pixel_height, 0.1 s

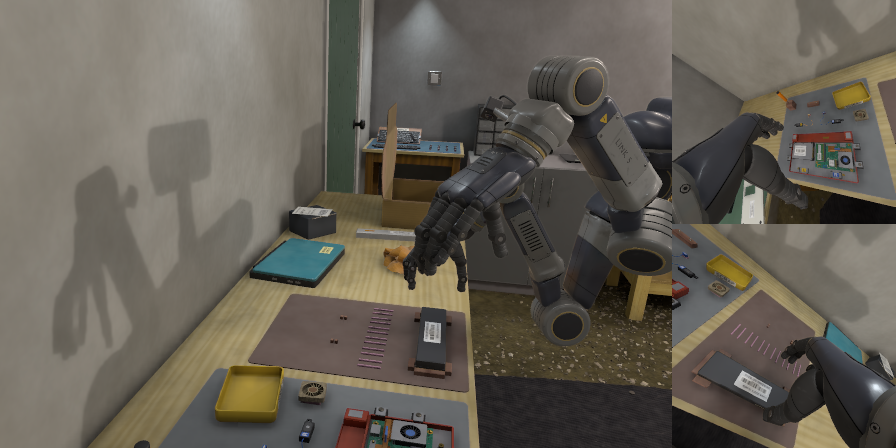R 209 445 972, 3 100 -4, -98 3 21, 81, tips 15 -1 124, 23 94 125, 6 94 125, -10 41 66, -22 40 59. L 163 245 627, 0 100 0, 94 0 35, 96, tips 15 12 123, 21 -106 124, 4 -106 125, -13 -107 122, -28 -104 102. Base. Camera 572, 1 32 95, 100 -2 0

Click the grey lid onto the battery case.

done
